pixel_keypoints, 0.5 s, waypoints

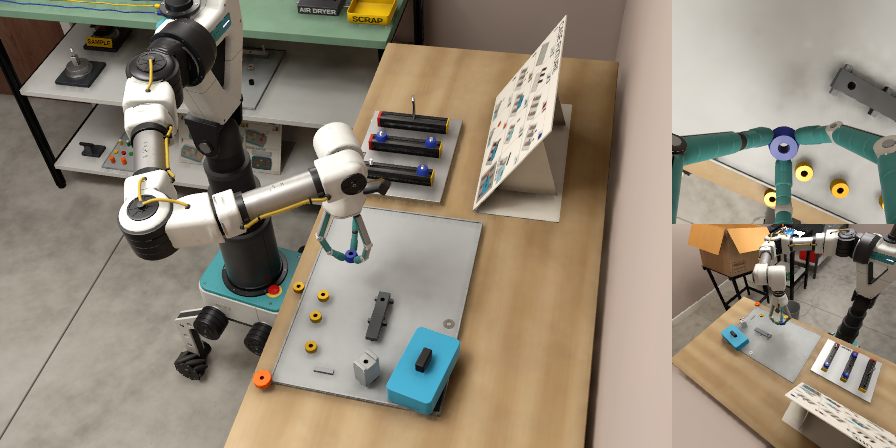R 31 63 1703, 10 68 72, -31 71 -63, 21, tips 0 -17 198, 15 9 198, -15 8 199. Base. Camera 1375, -9 -68 -72

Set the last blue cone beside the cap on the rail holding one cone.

R519378585525432578521443584t500514495i482489492m519489492 B500500500
